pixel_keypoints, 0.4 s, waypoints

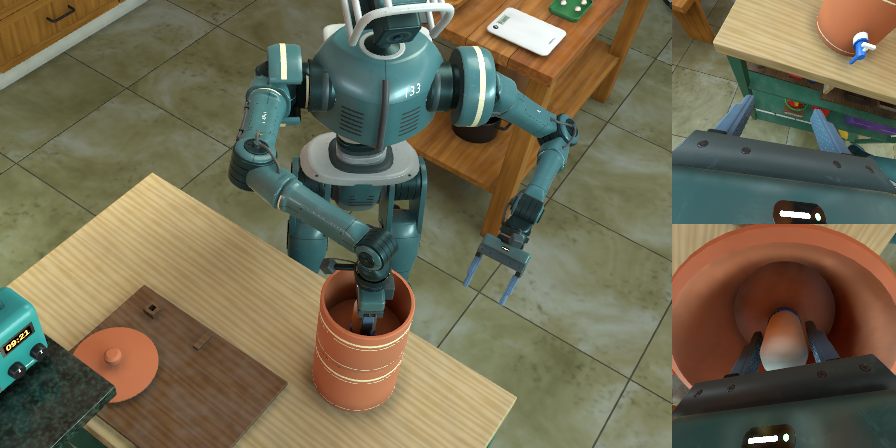R 57 184 1640, -8 66 74, -2 -75 67, 58. L 340 153 1885, -45 89 6, -84 -45 30, 80. Base. Camera 1571, 8 -66 -75

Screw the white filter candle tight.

R534582499543652507511621492 L671528500 B500500500
